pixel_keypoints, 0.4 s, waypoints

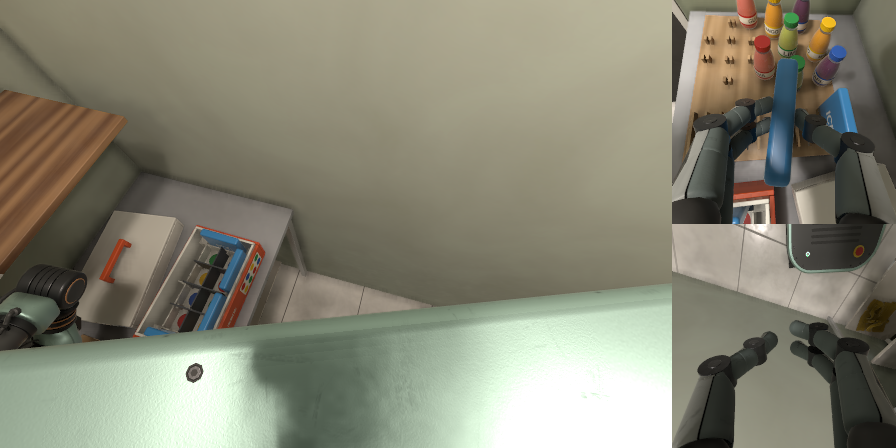R 224 286 787, -2 31 95, -99 9 -5, 12, tips 0 -15 146, 12 14 147, -12 14 147. L -580 318 600, -32 88 36, -92 -38 13, 15, tips 0 16 144, 12 -16 146, -12 -17 146. Base. Camera 1686, 0 -44 -90

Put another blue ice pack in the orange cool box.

R595656501587652501573655500t500500500i500500500m500500500 L219660492217721491225727494t500470483i500525488m500525488 B500500500
